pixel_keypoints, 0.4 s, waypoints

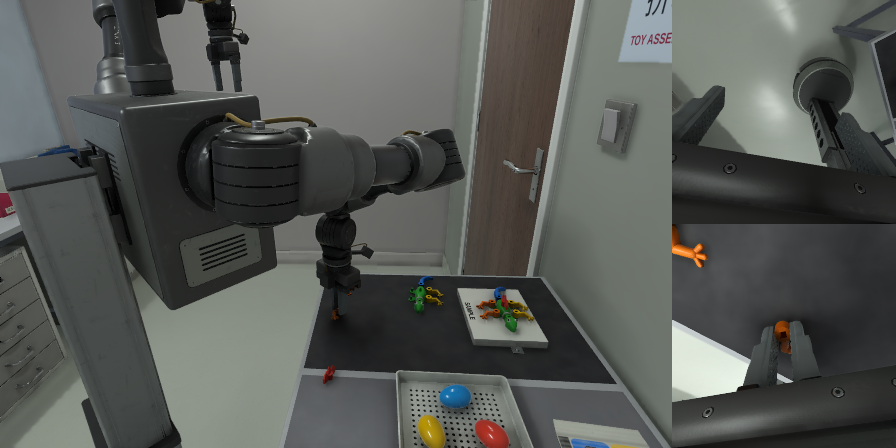R 8 208 957, 4 92 39, 66 27 -70, 14. L -322 -409 1144, 4 92 39, 66 27 -70, 110. Base. Camera 590, -4 -92 -39

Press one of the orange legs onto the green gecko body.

R521538513520597509523604516 L386229500
